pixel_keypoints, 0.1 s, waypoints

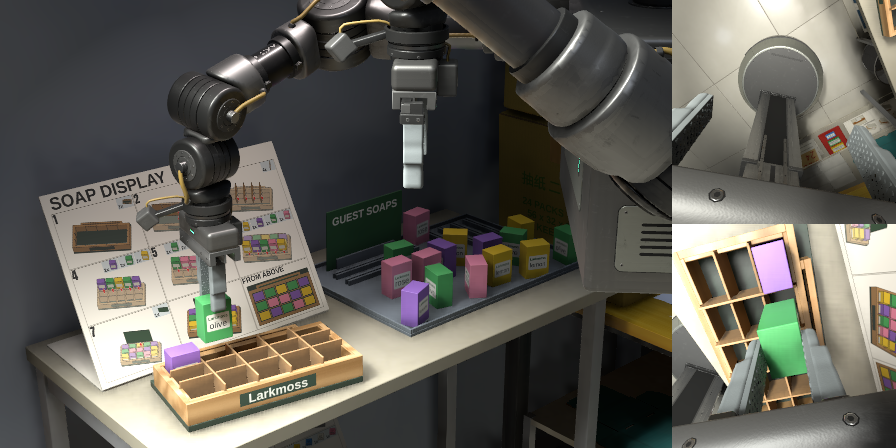R -177 105 1603, 1 93 37, -48 -32 82, 29. L 90 -72 1262, 2 93 36, 11 -36 93, 110. Base. Camera 821, -2 -93 -36

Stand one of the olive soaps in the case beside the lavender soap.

R372501502382625503371608501 L579247500 B500500500
